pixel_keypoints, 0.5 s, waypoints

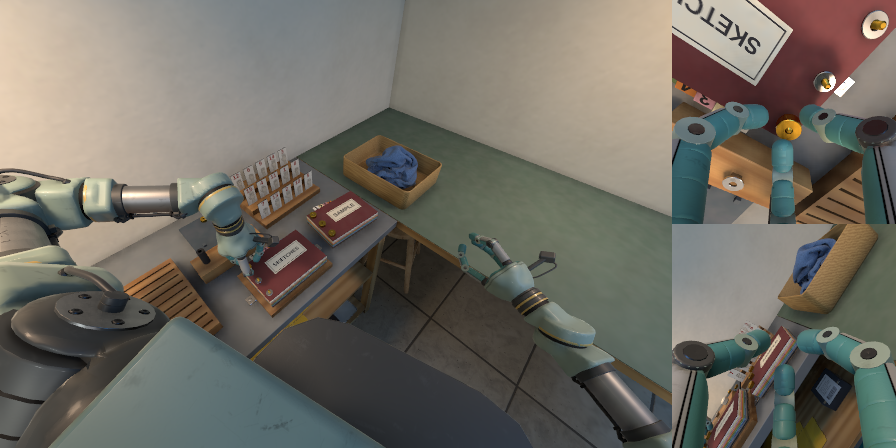R 333 48 632, -39 -68 63, 10 64 76, 26, tips 0 -21 146, 18 10 146, -18 11 146. L -228 104 671, 0 66 75, 35 71 -62, 26, tips 0 23 147, 20 -11 146, -14 -10 143. Base. Head 28 48. Camera 647, 0 -66 -75

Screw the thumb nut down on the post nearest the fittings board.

R673587500637518495631536504t500499499i500500500m500500500 L398519506413578492409547515t500500500i500500500m465489509 B500500500 E500500
